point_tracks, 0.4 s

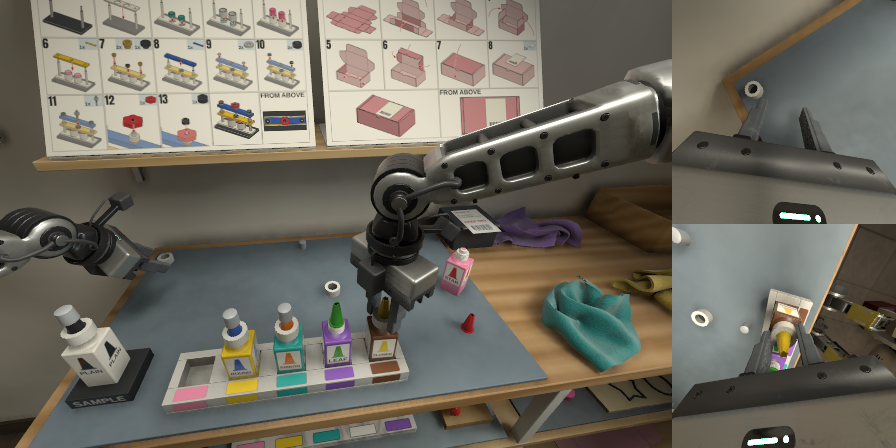R 71 136 412, 0 85 53, 59 43 -69, 33. L -382 75 577, 14 30 94, 80 53 -29, 46. Base. Camera 452, 0 -85 -53
0: (391.4, 249.7, 0.349)
1: (370.7, 302.3, 0.430)
2: (395.6, 325.4, 0.394)
10: (99.1, 246.0, 0.464)
11: (163.2, 267.6, 0.568)
12: (144.0, 249.9, 0.587)
base: (0.000, 0.000, 0.000)

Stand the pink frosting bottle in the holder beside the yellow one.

0: (391.2, 249.2, 0.350)
1: (372.3, 302.8, 0.430)
2: (393.5, 323.6, 0.397)
10: (104.7, 243.4, 0.523)
11: (164.3, 255.6, 0.634)
12: (136.5, 252.8, 0.641)
